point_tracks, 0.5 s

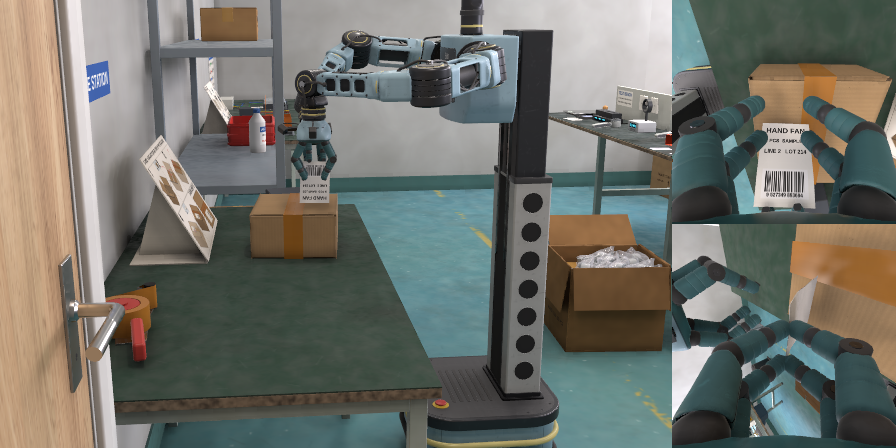R -52 -171 2075, 12 78 -61, -7 62 78, 0, tips 19 -2 130, 19 11 130, -19 5 130, -19 -3 130. L -53 -125 1964, 1 97 25, -100 0 1, 32, tips 19 24 131, 19 -24 131, -19 -24 131, -19 24 131. Base. Camera 1328, -1 -97 -25
0: (310.4, 124.8, 2.148)
1: (315.4, 154.8, 2.067)
2: (315.0, 160.0, 2.083)
3: (0.019, -0.002, 0.130)
4: (0.019, 0.011, 0.130)
5: (-0.019, 0.005, 0.130)
6: (-0.019, -0.003, 0.130)
10: (312.8, 124.0, 1.934)
11: (303.0, 172.6, 1.964)
12: (324.0, 172.5, 1.963)
13: (0.019, 0.024, 0.131)
14: (0.019, -0.024, 0.131)
15: (-0.019, -0.024, 0.131)
16: (-0.019, 0.024, 0.131)
base: (0.000, 0.000, 0.000)

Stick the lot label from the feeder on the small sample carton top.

0: (310.4, 124.7, 2.150)
1: (315.4, 154.6, 2.069)
2: (315.0, 159.8, 2.085)
3: (0.019, 0.002, 0.128)
4: (0.019, 0.005, 0.127)
5: (-0.019, -0.001, 0.126)
6: (-0.019, 0.004, 0.127)
10: (312.9, 124.1, 1.934)
11: (303.0, 172.7, 1.964)
12: (324.2, 172.6, 1.963)
14: (0.019, -0.025, 0.131)
16: (-0.019, 0.024, 0.130)
